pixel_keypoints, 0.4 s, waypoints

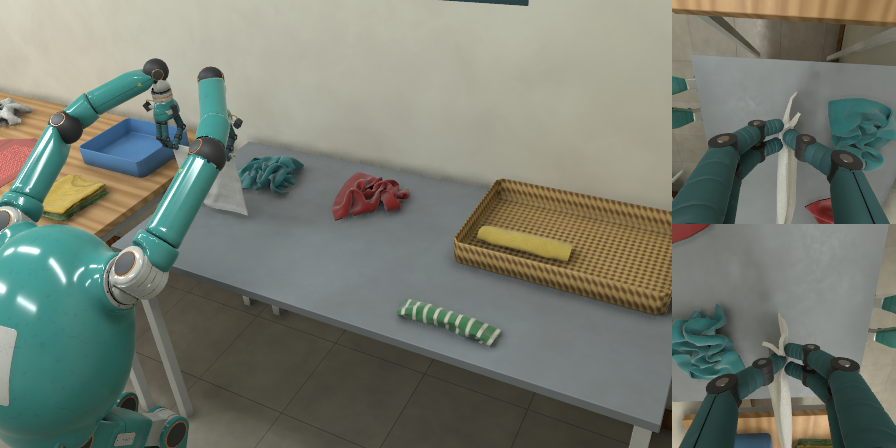R -321 -202 1980, 9 82 57, -50 53 -69, 0, tips 0 -7 143, 12 8 145, -12 7 145. L -493 -246 2070, 10 82 56, 50 -53 69, 0, tips 0 8 143, 12 -8 145, -12 -8 144. Base. Camera 1153, -10 -82 -56

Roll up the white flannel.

R383339500392392500388397500t500517490i500485493m500486493 L330325499342376499337380499t500482490i500515493m500515493 B500500500
